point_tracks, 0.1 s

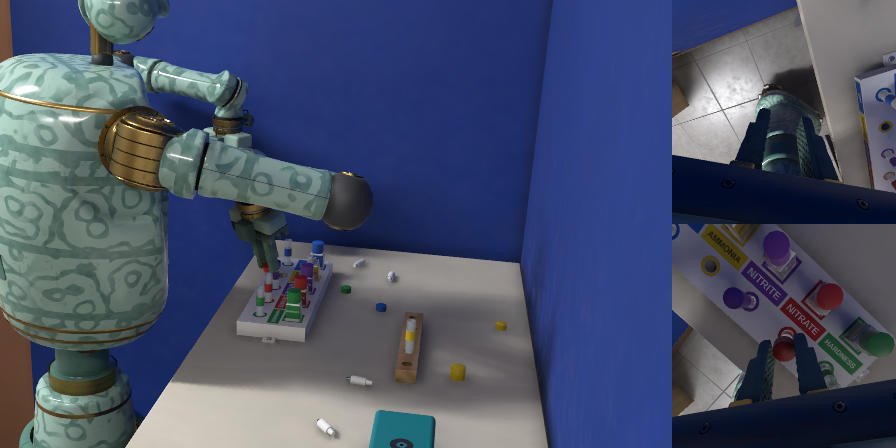R -132 77 1748, 15 85 51, 73 25 -64, 21. L -246 -90 2016, -6 95 32, 77 24 -60, 28. Base. Camera 731, 5 -95 -31
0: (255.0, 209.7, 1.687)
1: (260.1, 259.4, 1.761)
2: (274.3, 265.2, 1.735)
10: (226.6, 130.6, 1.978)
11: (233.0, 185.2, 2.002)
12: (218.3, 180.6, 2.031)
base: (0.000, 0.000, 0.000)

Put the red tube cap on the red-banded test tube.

0: (254.8, 212.5, 1.687)
1: (263.4, 263.6, 1.755)
2: (270.4, 266.5, 1.742)
10: (226.6, 130.6, 1.978)
11: (233.0, 185.2, 2.002)
12: (218.3, 180.6, 2.030)
